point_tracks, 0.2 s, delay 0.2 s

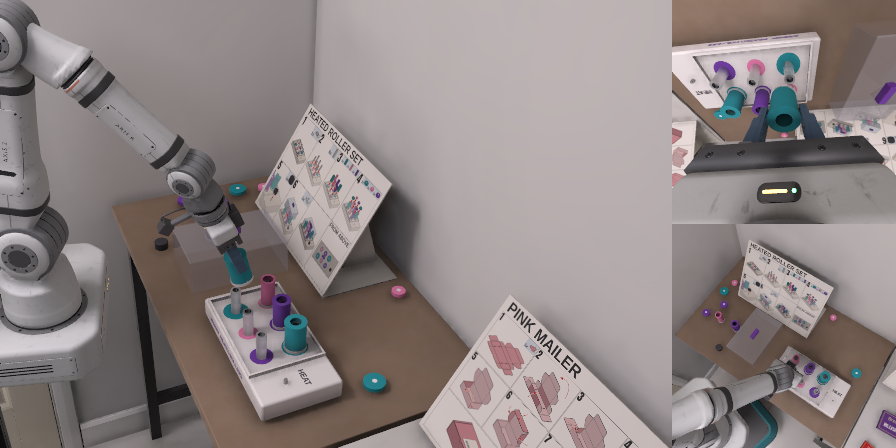R -195 69 1493, 27 70 66, -44 -52 74, 43. Base. Camera 1085, 5 -83 -56
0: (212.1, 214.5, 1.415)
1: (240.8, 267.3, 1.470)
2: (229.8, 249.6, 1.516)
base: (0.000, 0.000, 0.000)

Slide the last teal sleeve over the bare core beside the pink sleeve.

0: (203.7, 221.8, 1.431)
1: (231.8, 272.3, 1.490)
2: (222.6, 257.0, 1.529)
